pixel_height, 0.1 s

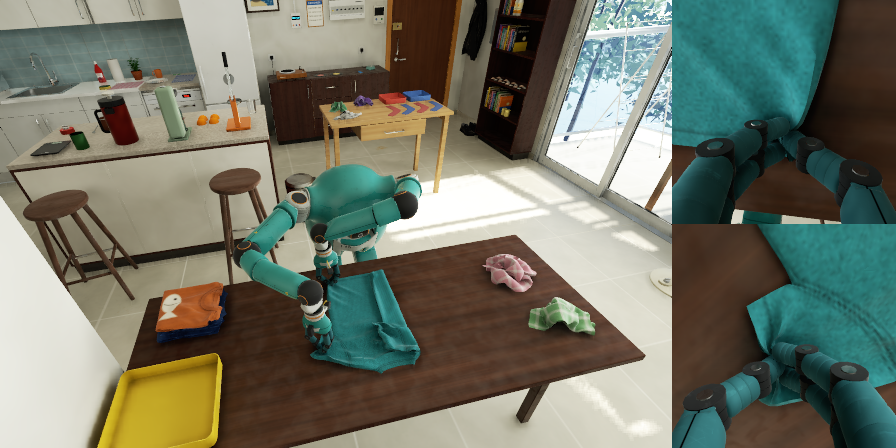R -89 941 666, 6 100 -4, 92 -7 -39, 0, tips 0 -8 146, 12 -1 146, -12 3 147. L -66 940 955, 8 100 2, -98 9 -20, 0, tips 0 8 147, 12 -4 148, -12 -6 148. Base. Camera 959, -3 58 82, 100 5 0

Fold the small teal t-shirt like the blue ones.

R322342031501495509500t500512495i500494497m500490495 L329279026500500508501t500486493i500511494m500511495 B500500500
